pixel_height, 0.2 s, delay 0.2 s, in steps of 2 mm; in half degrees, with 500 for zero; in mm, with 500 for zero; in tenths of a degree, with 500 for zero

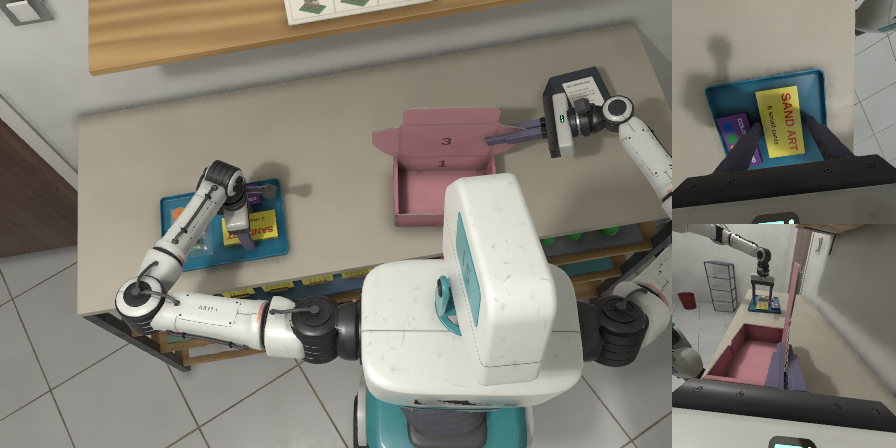R 258 1246 706, -94 34 2, 2 0 100, 2. L -307 1376 561, -1 100 -1, 15 -1 -99, 84. Base. Camera 2240, -7 92 38, 100 7 0

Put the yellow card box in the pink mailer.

R490137497500500500498 L247227431500500500497 B500500500
